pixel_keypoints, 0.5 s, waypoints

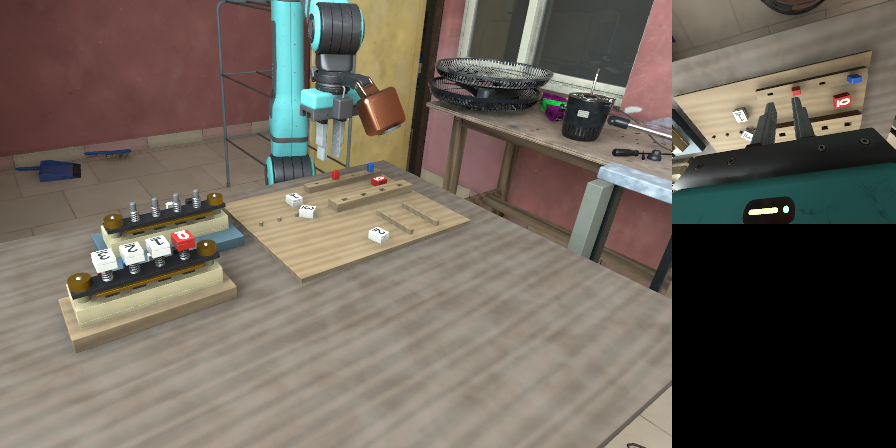R -13 -139 944, -6 88 47, 81 -23 54, 22. Camera 402, 5 -88 -47

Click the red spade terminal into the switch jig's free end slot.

R503331535490422534508416533
